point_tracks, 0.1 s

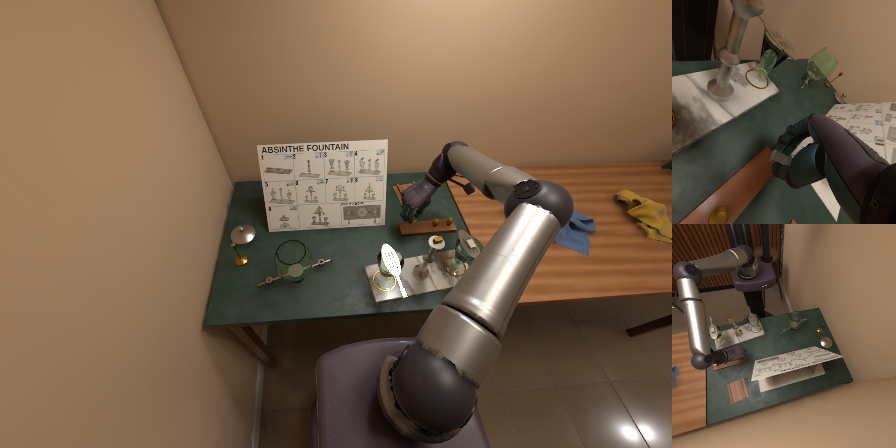R 257 -23 910, 1 60 80, -88 39 -29, 15, tips 15 30 125, 24 59 126, 7 60 125, -10 41 59, -22 40 54. Base. Camera 795, 0 -61 -79
0: (420.1, 191.4, 0.814)
1: (415.5, 214.3, 0.915)
2: (407.3, 218.2, 0.905)
3: (0.015, 0.030, 0.125)
4: (0.024, 0.059, 0.126)
5: (0.007, 0.060, 0.125)
6: (-0.010, 0.041, 0.059)
7: (-0.022, 0.040, 0.054)
base: (0.000, 0.000, 0.000)

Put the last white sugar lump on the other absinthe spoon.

0: (420.3, 187.9, 0.758)
1: (413.7, 213.7, 0.856)
2: (408.3, 215.8, 0.851)
3: (0.016, 0.037, 0.123)
4: (0.024, 0.057, 0.125)
5: (0.007, 0.057, 0.124)
6: (-0.010, 0.042, 0.059)
7: (-0.021, 0.040, 0.055)
